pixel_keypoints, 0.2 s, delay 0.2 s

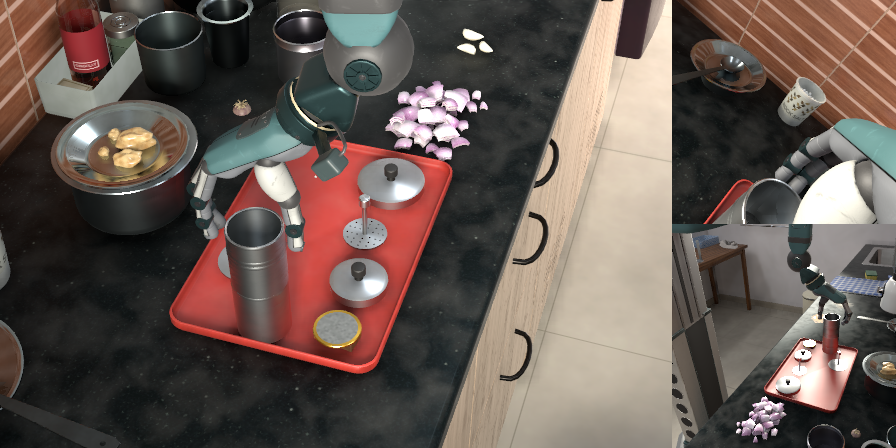R -85 5 1083, 0 79 62, -96 -18 23, 69, tips 15 -1 125, 21 84 126, 4 83 126. Camera 894, -3 -72 -69

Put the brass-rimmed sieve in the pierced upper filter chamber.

R402302473467480472352449478t500488498i500522498m500524499
